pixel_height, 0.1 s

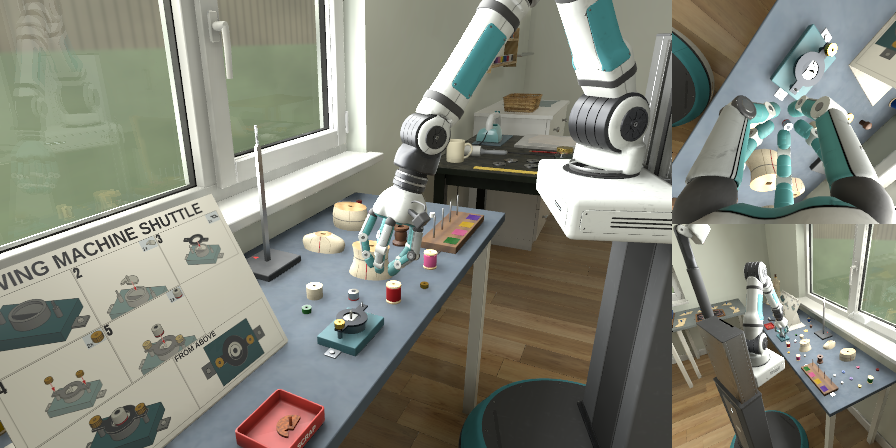R 79 391 821, -30 95 -11, -71 -14 69, 27, tips 0 -21 147, 21 -7 147, 13 17 147, -13 18 147, -20 -7 147. Base. Camera 506, -1 35 94, 100 3 0

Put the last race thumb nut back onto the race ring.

R392258115515458501499i500500500m500501499r500500500l500500500 B500500500
